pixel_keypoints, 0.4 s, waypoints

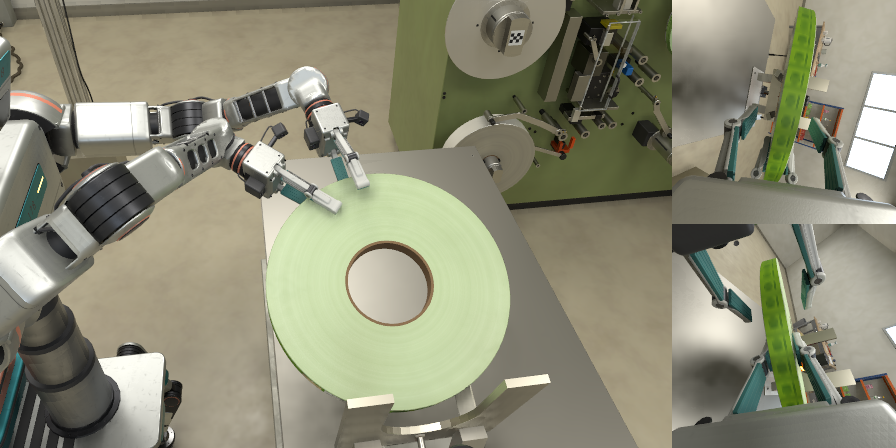R -12 -29 1126, 86 50 -11, 10 -38 -92, 30. L 42 -62 1147, 38 86 -34, 9 -40 -91, 88. Camera 2045, 2 -72 -69

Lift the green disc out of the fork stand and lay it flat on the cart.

R438425496491475493492463501 L497378499522441515518464483
